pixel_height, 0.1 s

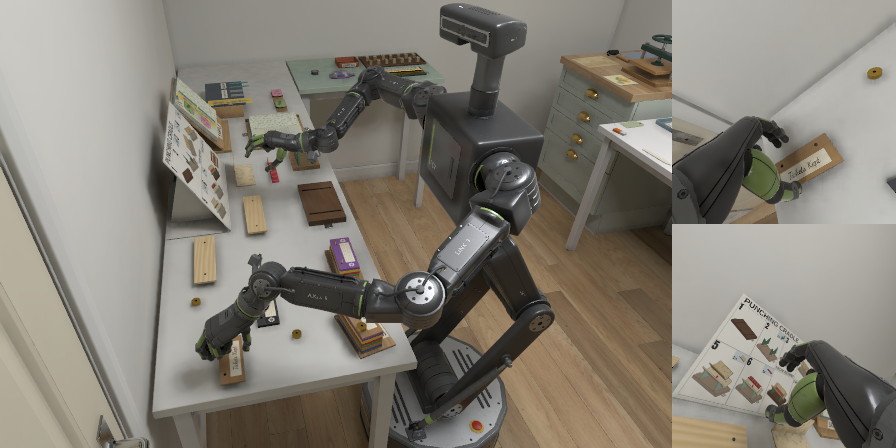R -232 751 1340, -67 74 4, -74 -67 6, 60, tips 15 9 125, 24 84 126, 6 84 125, -10 40 66, -21 39 60. L -231 869 708, 1 100 0, 97 -1 23, 60, tips 15 -9 124, 24 -84 125, 6 -84 125, -10 -40 66, -21 -39 60. Base. Camera 927, 0 60 80, 100 -1 0

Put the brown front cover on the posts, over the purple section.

R258160175500500500501t499499500i500500500m500500500r500500500l500500500 L229355035501501500501t500500500i500500500m500500500r500500500l500500500 B500500500
